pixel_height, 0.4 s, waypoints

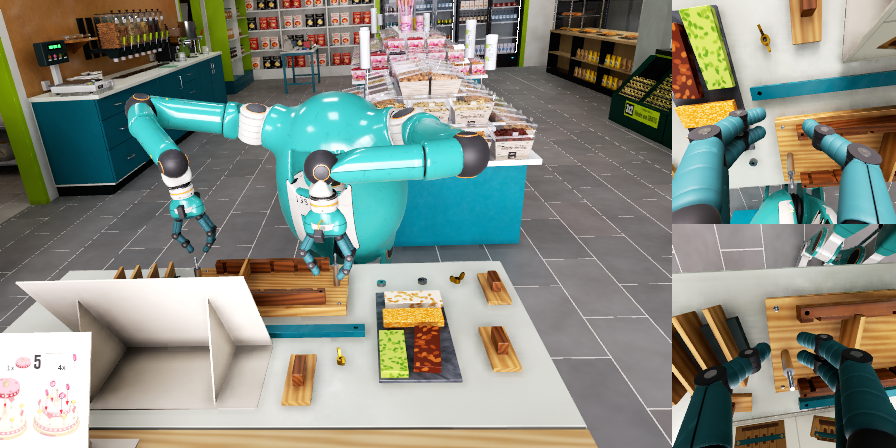R -403 578 1209, 10 99 0, 99 -10 -6, 28, tips 0 -24 146, 12 22 147, -12 22 146. L -45 533 963, 0 100 0, -98 0 22, 40, tips 0 29 145, 12 -28 146, -12 -28 146. Base. Camera 696, -2 40 91, 100 5 0

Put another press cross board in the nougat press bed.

R143239129501500501499t500500500m500500500 L328269162500500500499t500500500i500500500m500500500 B500500500
